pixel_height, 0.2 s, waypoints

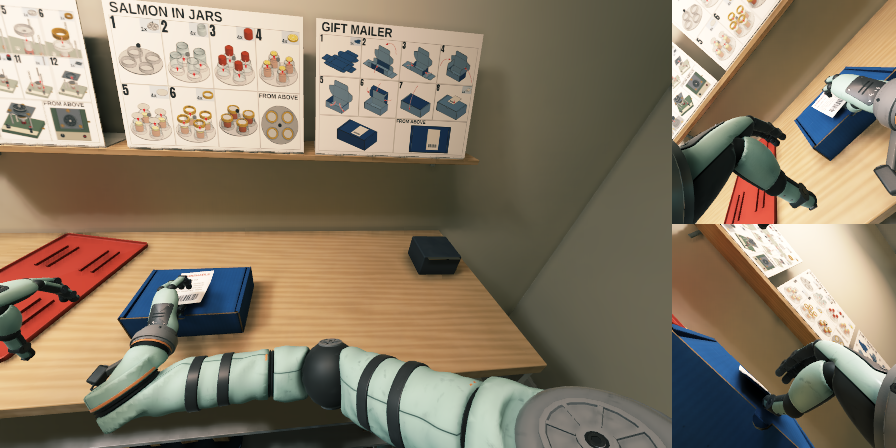R -303 432 358, -9 61 79, -7 -79 61, 27, tips 13 17 104, 18 58 105, 3 57 105. L -418 355 234, -2 99 17, 13 17 -98, 76, tips 12 5 105, 18 -83 105, 3 -84 105. Base. Head -30 27. Camera 536, 3 54 84, 100 -6 0

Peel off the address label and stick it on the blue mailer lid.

R181296103483500498501t500502500i500503500m500503500 L048321180500500500499t500501500m500500501 B500500500
